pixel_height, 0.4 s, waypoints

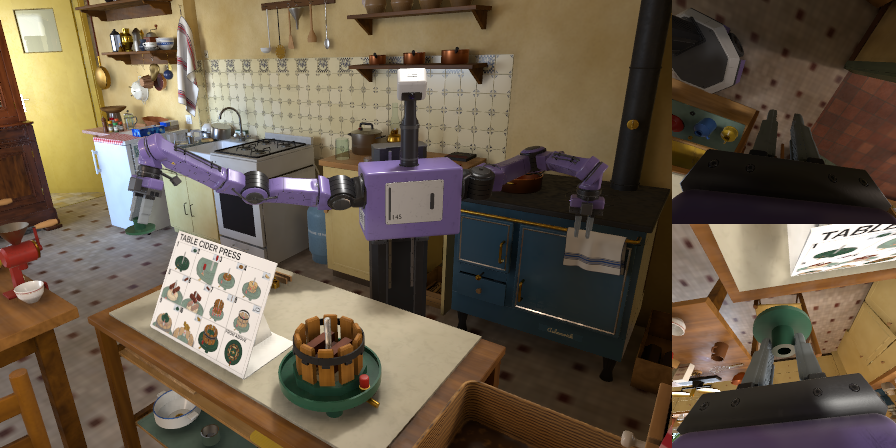R -593 458 1324, -25 91 -34, 82 0 -58, 32. L 779 613 1463, 0 100 0, 91 0 -42, 22. Base. Camera 794, -1 35 94, 100 4 0

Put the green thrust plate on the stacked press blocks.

R176225342500465500490 L581232180
